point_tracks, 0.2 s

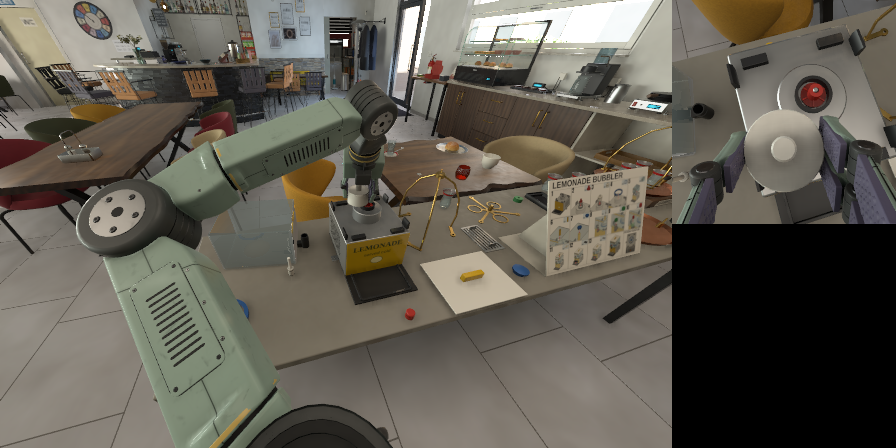R 59 -84 592, 1 42 91, 100 2 -3, 54. Base. Camera 580, 0 -78 -62
0: (361.8, 160.9, 0.483)
1: (343.5, 191.0, 0.593)
2: (371.5, 191.4, 0.591)
base: (0.000, 0.000, 0.000)

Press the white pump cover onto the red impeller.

0: (368.9, 159.0, 0.502)
1: (354.1, 187.6, 0.615)
2: (377.9, 189.5, 0.607)
